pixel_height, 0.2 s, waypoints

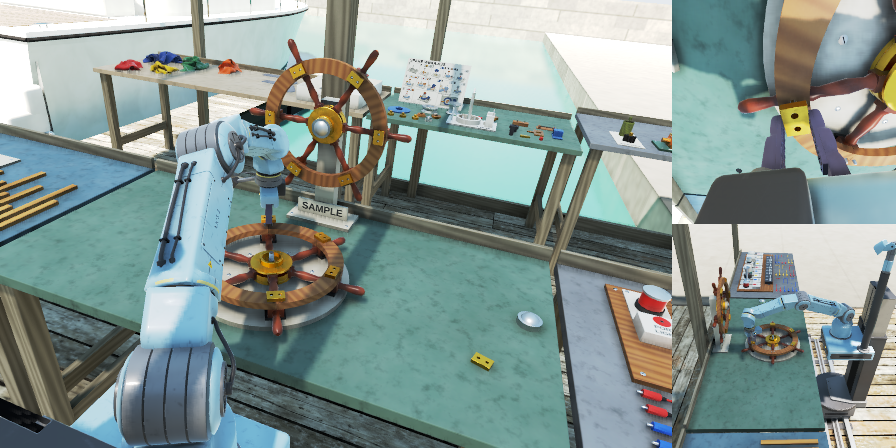R -135 565 1066, 0 100 0, 17 0 -99, 25. Base. Camera 651, 4 48 88, 100 -8 0

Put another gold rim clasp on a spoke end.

R268217074500499500475 B500499500
